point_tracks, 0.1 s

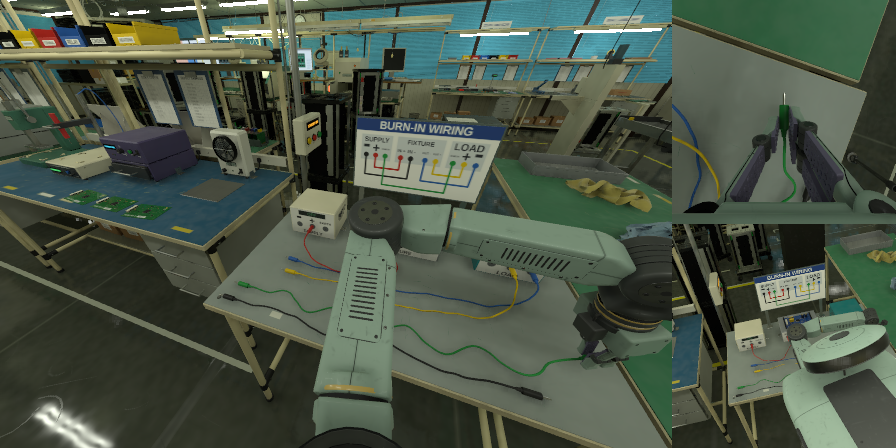R 489 248 426, 32 76 56, 0 59 -81, 12. Base. Camera 519, 0 -81 -58
0: (615.4, 320.6, 0.359)
1: (584.1, 344.8, 0.439)
2: (599.7, 362.5, 0.414)
base: (0.000, 0.000, 0.000)

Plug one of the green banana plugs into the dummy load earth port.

0: (605.1, 303.0, 0.366)
1: (574.7, 329.0, 0.447)
2: (585.4, 339.0, 0.431)
